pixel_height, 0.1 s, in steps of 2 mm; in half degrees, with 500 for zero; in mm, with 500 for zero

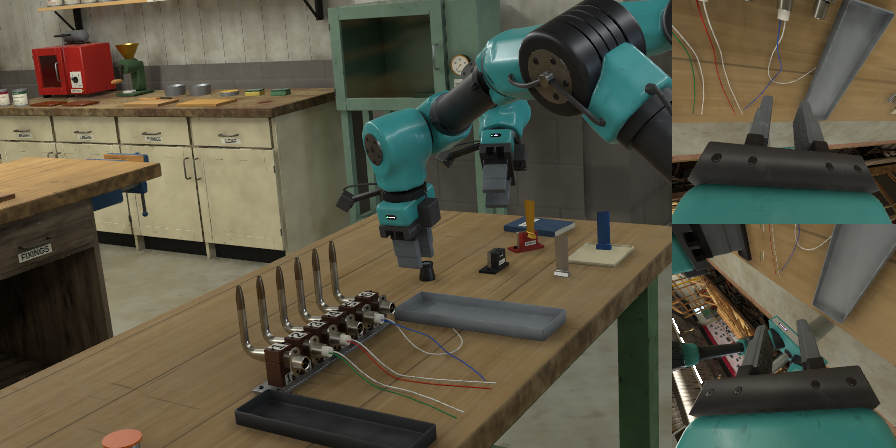R 236 377 1572, -21 65 -73, 18 76 62, 32. L 86 429 1430, 10 98 15, 55 -18 82, 29. Camera 1443, -2 25 97, 100 9 0

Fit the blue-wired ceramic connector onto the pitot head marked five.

done
